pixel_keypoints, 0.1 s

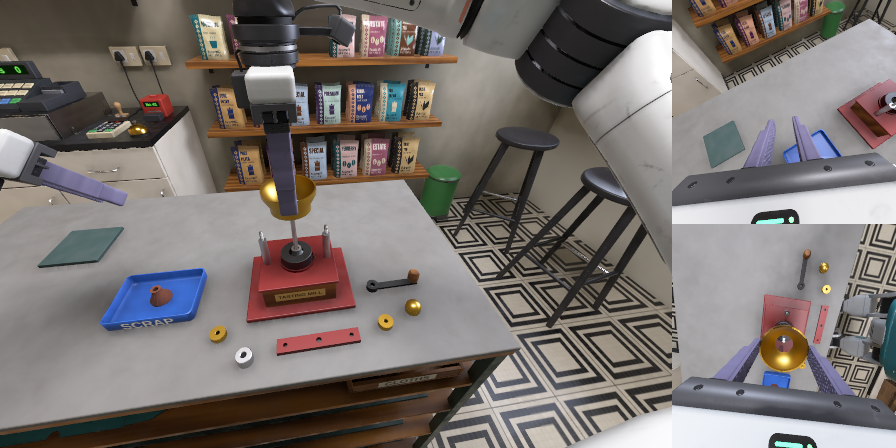R -74 -54 400, 0 78 62, 16 62 -77, 85. L -384 -48 435, 15 24 96, 97 16 -20, 32. Base. Camera 434, 0 -78 -63

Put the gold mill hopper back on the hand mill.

R441330511452430500453478521 L173406499 B500500500
